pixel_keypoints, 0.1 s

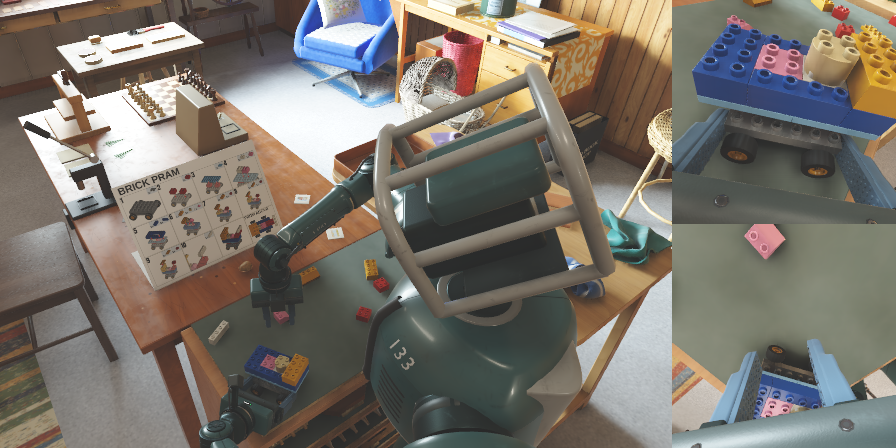R -129 221 1193, 0 77 63, 99 -9 10, 42. L -144 366 1154, 37 -19 91, 91 25 -32, 95. Base. Camera 1055, -1 -77 -64

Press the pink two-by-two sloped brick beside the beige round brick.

R440581527431631532456636519 L406787501456757503415733500 B500500500
